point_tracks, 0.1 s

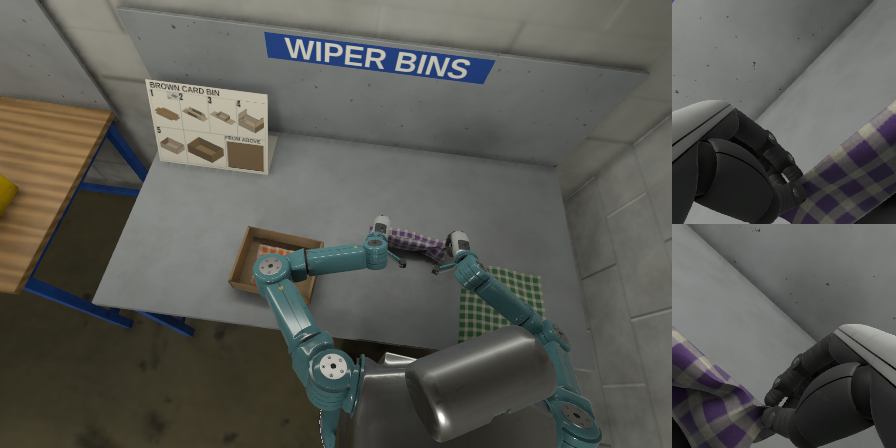R 372 77 1169, 0 23 97, 21 -95 22, 0, tips 16 42 123, 22 57 125, 4 56 124. L 146 30 1181, 1 23 97, -21 95 -22, 0, tips 16 -42 123, 21 -56 125, 5 -56 124. Base. Camera 1978, 5 -44 -90
0: (460.9, 239.7, 1.052)
1: (447.8, 249.4, 1.167)
2: (448.7, 243.5, 1.171)
3: (0.016, 0.042, 0.123)
4: (0.022, 0.057, 0.125)
5: (0.004, 0.056, 0.124)
10: (383.4, 223.9, 1.065)
11: (378.3, 234.9, 1.179)
12: (379.4, 229.1, 1.184)
13: (0.016, -0.042, 0.123)
14: (0.021, -0.056, 0.125)
15: (0.005, -0.056, 0.124)
base: (0.000, 0.000, 0.000)

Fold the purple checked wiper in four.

0: (459.3, 245.2, 1.056)
1: (446.5, 253.9, 1.171)
2: (447.4, 248.0, 1.175)
3: (0.017, 0.057, 0.116)
4: (0.020, 0.044, 0.120)
5: (0.004, 0.053, 0.122)
10: (382.2, 229.2, 1.068)
11: (377.2, 239.3, 1.183)
12: (378.3, 233.3, 1.187)
13: (0.017, -0.057, 0.116)
14: (0.020, -0.045, 0.120)
15: (0.005, -0.052, 0.122)
